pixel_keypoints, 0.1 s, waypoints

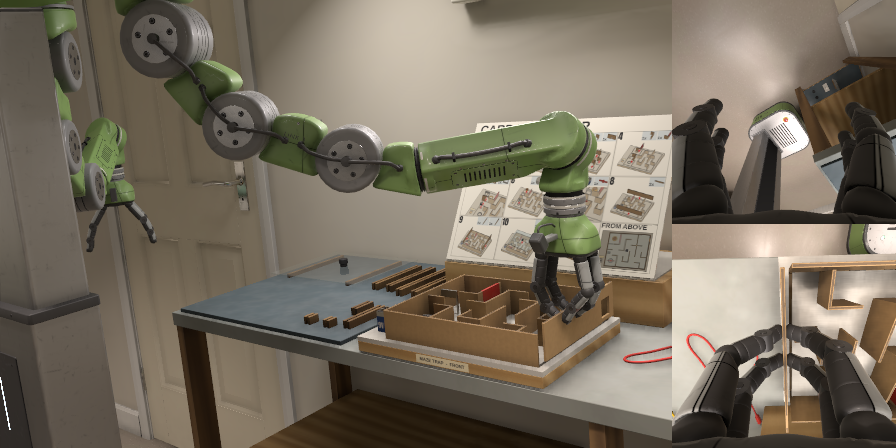R 348 131 1156, 9 98 19, -74 -6 68, 0, tips 18 -6 146, 18 7 146, -18 7 146, -18 -6 146. L -520 41 1871, 10 98 18, 97 -14 21, 126, tips 18 74 147, 18 -74 147, -18 -74 147, -18 74 147. Base. Camera 462, -10 -98 -18

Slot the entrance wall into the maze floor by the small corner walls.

R724516504733633504721630504t500529481i500459467m500460471r500540469 L279451500 B501500500
